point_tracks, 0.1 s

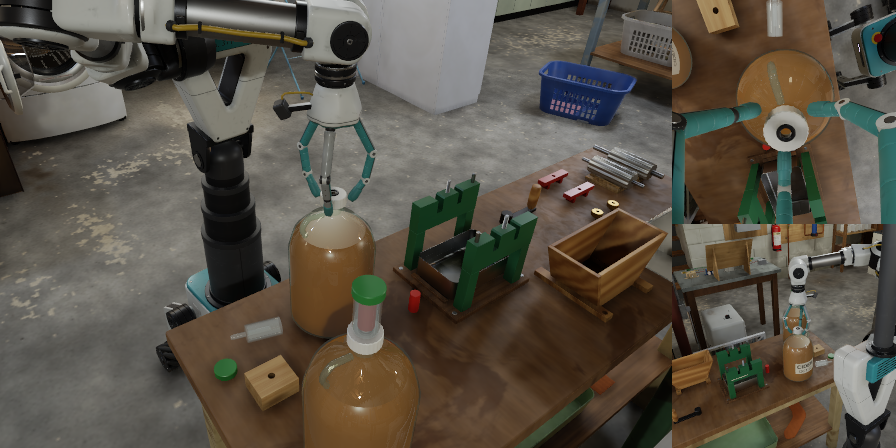R -6 -43 879, -2 81 59, 18 -58 80, 55, tips 0 -33 199, 29 17 199, -29 17 199. Camera 750, 2 -81 -59
0: (333.1, 132.2, 0.808)
1: (327.4, 209.8, 0.849)
2: (335.6, 185.8, 0.908)
3: (0.000, -0.033, 0.199)
4: (0.029, 0.017, 0.199)
5: (-0.029, 0.017, 0.199)

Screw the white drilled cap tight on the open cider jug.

0: (334.0, 132.4, 0.808)
1: (343.2, 208.9, 0.852)
2: (322.2, 186.8, 0.905)
3: (0.000, -0.034, 0.199)
4: (0.029, 0.018, 0.199)
